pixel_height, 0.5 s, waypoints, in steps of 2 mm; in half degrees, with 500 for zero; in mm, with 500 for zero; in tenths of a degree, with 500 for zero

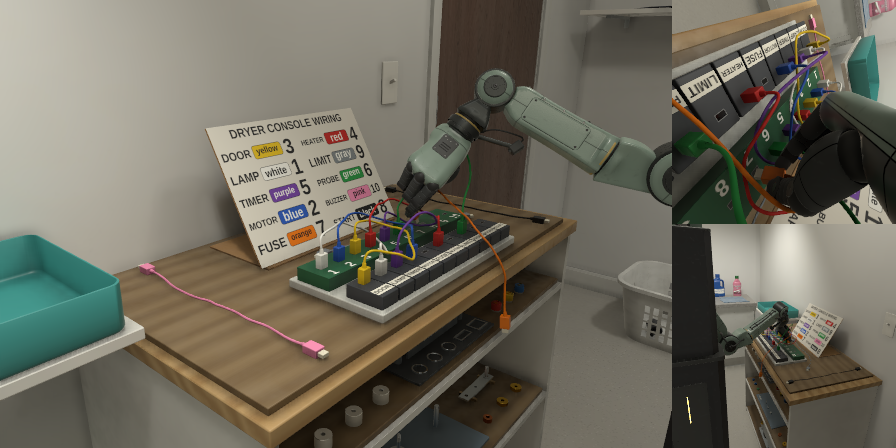R 155 314 1040, -35 83 44, -59 17 -79, 2, tips 20 41 149, 21 71 150, 8 54 76, -13 51 67. Base. Camera 1267, 0 32 95, 100 0 0

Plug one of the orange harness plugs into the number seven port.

R414206476500500500498t504534486i507467484m500500500r500500500 B500500500
